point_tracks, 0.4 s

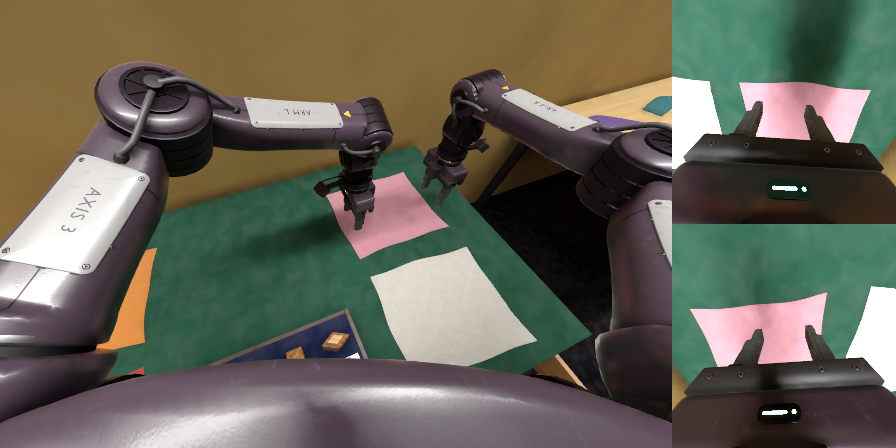R 284 -94 698, 0 58 81, 36 76 -54, 60. L 46 -21 645, 0 58 81, -36 -76 54, 60. Base. Head 0 54. Camera 1404, 0 -58 -82
0: (447.1, 158.3, 0.601)
1: (423.8, 182.1, 0.720)
2: (439.6, 200.6, 0.677)
10: (355.1, 183.7, 0.547)
11: (346.3, 204.7, 0.666)
12: (358.0, 226.5, 0.623)
base: (0.000, 0.000, 0.000)
head: (0.001, 0.951)

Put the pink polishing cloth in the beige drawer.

0: (445.9, 160.8, 0.607)
1: (423.1, 184.0, 0.726)
2: (438.7, 202.5, 0.683)
10: (354.9, 186.0, 0.554)
11: (346.3, 206.4, 0.673)
12: (357.8, 228.1, 0.630)
head: (-0.001, 0.950)
